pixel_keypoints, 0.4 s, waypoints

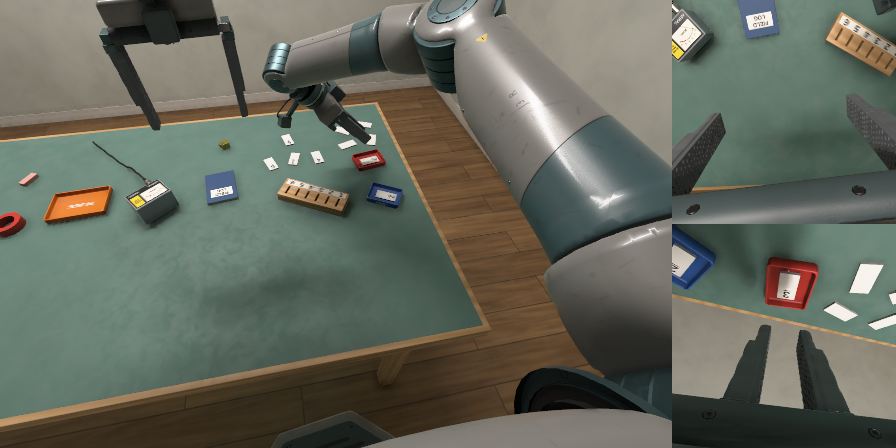R 65 -227 793, 64 27 72, -35 -74 58, 28. L -223 -180 515, 0 63 78, 96 -22 18, 128. Camera 577, 0 -63 -78

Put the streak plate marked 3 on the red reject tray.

R481299437518351442511335445 L334213500409324500316345500
